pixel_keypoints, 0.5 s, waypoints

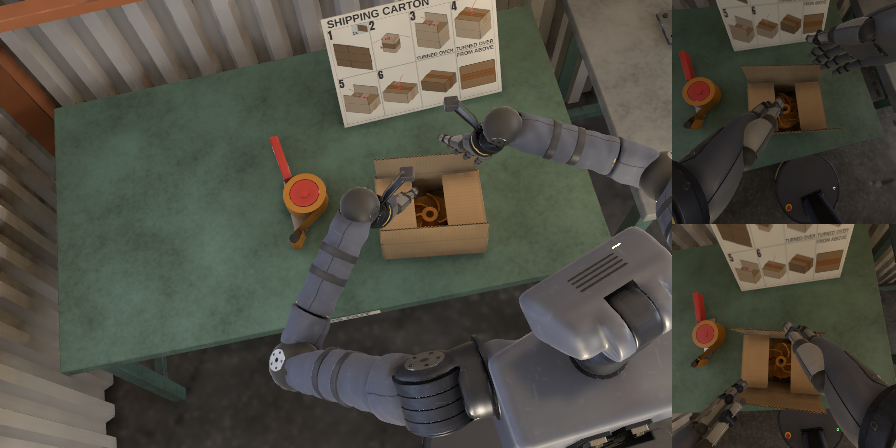R 225 -105 1540, -49 69 53, 24 -48 84, 29, tips 56 104 75, 26 143 97, 4 153 102, -18 145 97, -40 123 85. L 173 13 1505, 69 56 46, 14 52 -84, 30, tips 55 -104 74, 27 -143 97, 5 -154 102, -18 -145 97, -40 -123 85. Base. Camera 1674, -12 -37 -92

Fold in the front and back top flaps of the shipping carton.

R620349505603432507602411509t500500500i500500501m500500499r500499500l500499501 L562477488585551498583523498t499500500i500500500m500500500r500499499l500501501 B500500500
